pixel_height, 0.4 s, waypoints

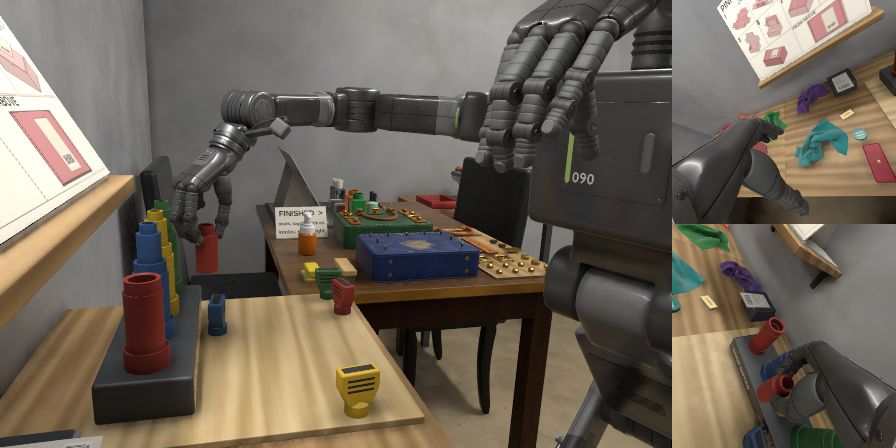R -206 205 806, 0 100 0, -65 0 -76, 28, tips 15 24 124, 24 66 125, 6 67 125, -10 41 57, -21 41 51. L 162 28 399, 0 100 0, 84 0 55, 96, tips 15 12 123, 21 -106 124, 4 -106 125, -13 -107 122, -28 -104 102. Base. Camera 434, 0 22 97, 100 -2 0

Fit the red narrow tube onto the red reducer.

R164212281500495501485t503529490i497484495m500487495r500501499l500500500 L544147406500500500500 B500500500
